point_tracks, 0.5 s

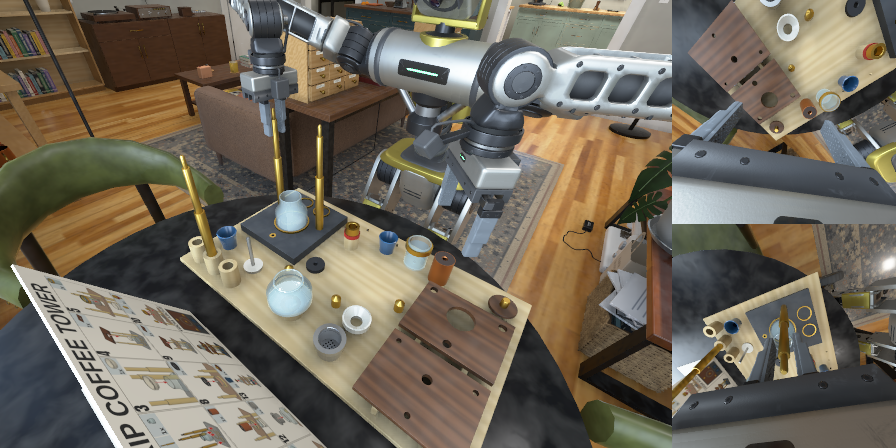R -140 -219 706, -3 77 64, 72 -42 55, 24. L 186 -5 471, -4 77 64, -2 -64 77, 110. Base. Camera 1296, 4 -77 -64
0: (268.3, 70.4, 0.630)
1: (265.5, 129.8, 0.694)
2: (281.6, 124.9, 0.718)
10: (483.7, 147.2, 0.395)
11: (444.0, 195.7, 0.521)
12: (472.2, 250.1, 0.422)
base: (0.000, 0.000, 0.000)

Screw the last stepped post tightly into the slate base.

0: (265.5, 41.2, 0.597)
1: (262.9, 106.5, 0.661)
2: (279.8, 102.1, 0.686)
10: (483.5, 147.2, 0.395)
11: (443.8, 195.6, 0.522)
12: (471.9, 250.0, 0.422)
